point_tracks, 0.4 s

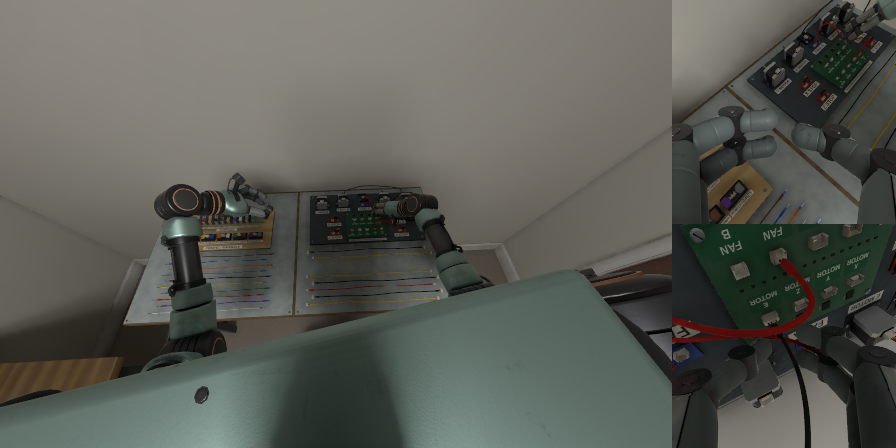R 177 -45 897, -35 5 94, -91 -25 -33, 19, tips 0 -19 145, 12 18 146, -12 17 147. L -205 -65 670, 55 -9 83, 67 64 -37, 9, tips 0 14 129, 12 -13 130, -12 -13 130. Base. Camera 812, 0 -51 -86
0: (397.6, 208.5, 0.785)
1: (383.4, 213.2, 0.904)
2: (375.2, 210.5, 0.891)
3: (0.000, -0.019, 0.145)
4: (0.012, 0.018, 0.146)
5: (-0.012, 0.017, 0.147)
10: (228.5, 201.9, 0.570)
11: (269.1, 204.3, 0.665)
12: (263.6, 198.4, 0.676)
13: (0.000, 0.014, 0.129)
14: (0.012, -0.013, 0.130)
15: (-0.012, -0.013, 0.130)
base: (0.000, 0.000, 0.000)

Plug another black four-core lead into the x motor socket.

0: (402.2, 204.7, 0.739)
1: (384.9, 211.0, 0.856)
2: (376.4, 209.3, 0.841)
4: (0.012, 0.018, 0.147)
10: (228.5, 202.0, 0.570)
11: (269.2, 204.5, 0.664)
12: (263.5, 198.4, 0.676)
13: (0.000, 0.014, 0.130)
15: (-0.012, -0.013, 0.131)
